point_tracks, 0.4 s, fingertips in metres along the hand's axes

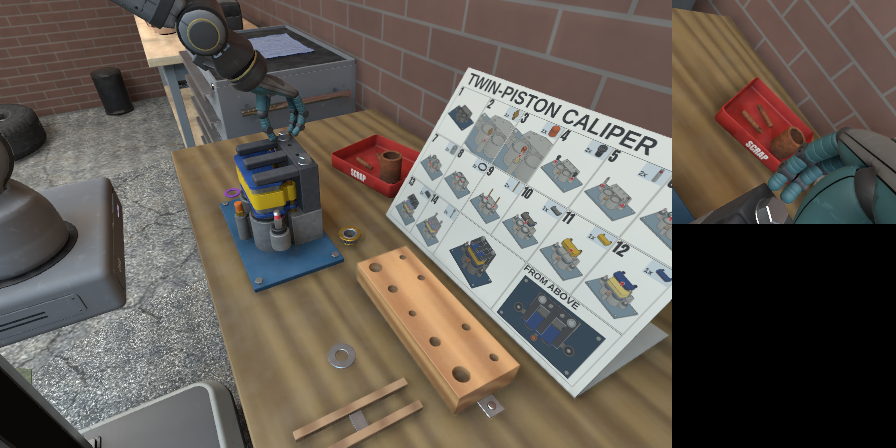R -95 -165 675, 3 79 62, 82 -37 44, 29, tips 12 19 105, 20 60 105, 5 61 105. Base. Camera 457, -3 -79 -62
0: (273.0, 60.1, 0.601)
1: (269.5, 134.5, 0.664)
2: (293.5, 127.2, 0.686)
3 thumb: (0.012, 0.019, 0.105)
4 index: (0.020, 0.060, 0.105)
5 middle: (0.005, 0.061, 0.105)
base: (0.000, 0.000, 0.000)

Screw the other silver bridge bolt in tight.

0: (273.2, 60.4, 0.600)
1: (274.9, 136.7, 0.656)
2: (288.0, 125.6, 0.692)
3 thumb: (0.012, 0.018, 0.104)
4 index: (0.020, 0.061, 0.105)
